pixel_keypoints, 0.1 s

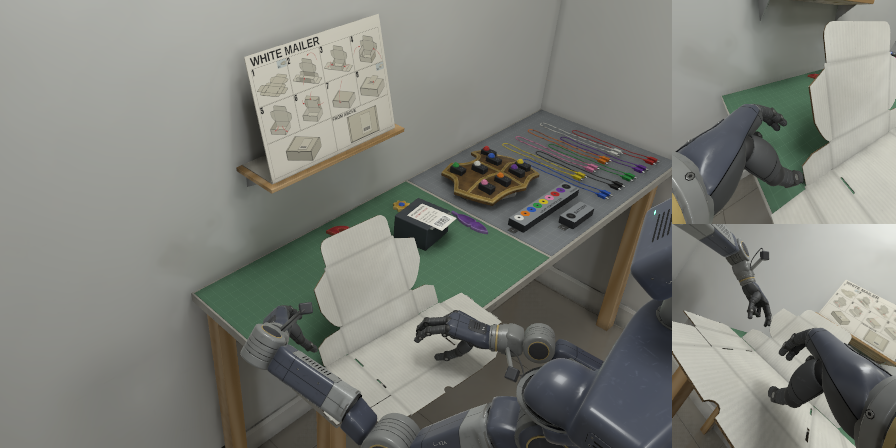R 211 274 1572, -70 44 57, -66 -70 -26, 53, tips 15 12 124, 23 80 126, 6 80 125, -10 40 66, -21 39 59. L -72 242 1561, 52 42 75, 45 60 -66, 78, tips 15 0 124, 24 -93 126, 6 -93 126, -10 -40 66, -22 -39 60. Base. Camera 1952, 1 -81 -58

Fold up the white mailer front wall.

R644655496611700495592672496t500500500i500500500m500500500r500500499l500500500 L446630487479697481469641487t500500501i500500500m500500500l500500500
